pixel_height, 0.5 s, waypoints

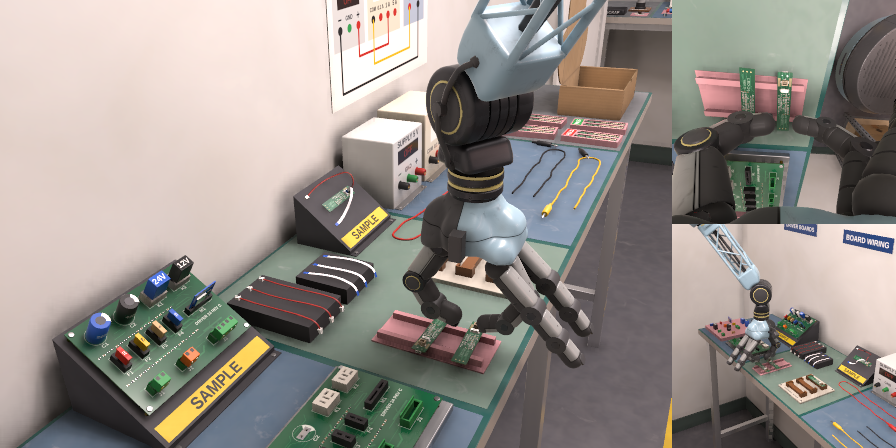R 138 462 652, 0 100 1, 88 0 -47, 19, tips 0 -22 158, 30 125 157, 0 20 160, -30 125 157. Camera 507, -2 44 90, 100 5 0

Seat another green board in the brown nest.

R468343015500500500499t500500500i500500500m500499500r500500500
